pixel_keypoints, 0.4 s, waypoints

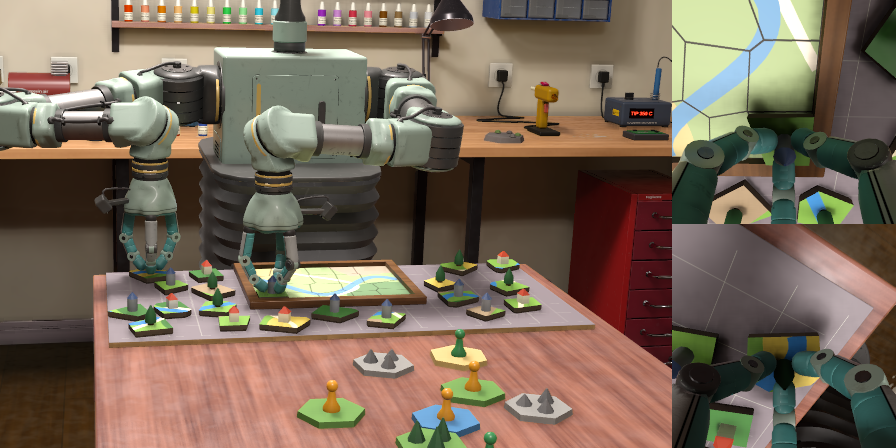R -315 66 1901, -4 97 26, -19 -26 95, 16, tips 0 -16 147, 14 8 147, -14 8 147. L -101 94 1792, -2 98 22, 69 17 -70, 14, tips 0 15 146, 12 -7 146, -13 -8 146. Base. Camera 1299, 3 -97 -23

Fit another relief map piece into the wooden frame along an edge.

R315448499315553503316548495t500511495i486492493m514492492 L436474500447588495425577504t500511500i509495500m491495500 B500500500
